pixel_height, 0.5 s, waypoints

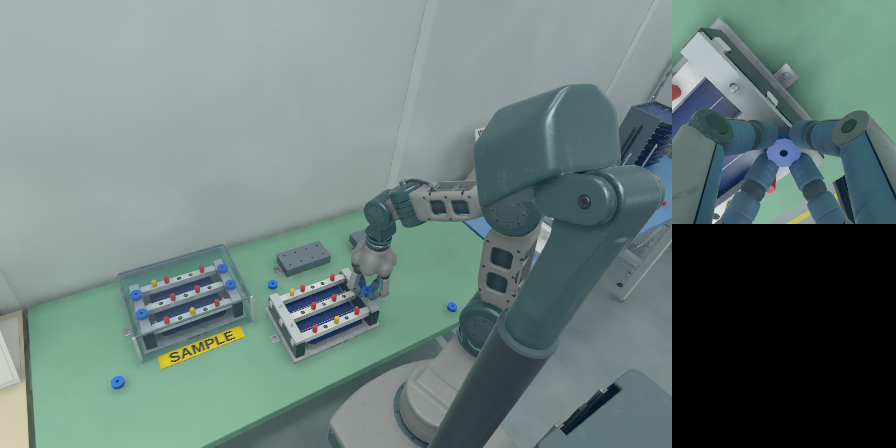R 161 820 729, 0 100 0, 56 0 -83, 20, tips 0 -20 157, 20 0 158, 0 19 158, -20 0 158. Base. Camera 921, 6 64 76, 100 -10 0

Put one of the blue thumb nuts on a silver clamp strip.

R367290094500491500485t500506498i489500495m500490495r511500495 B500500500
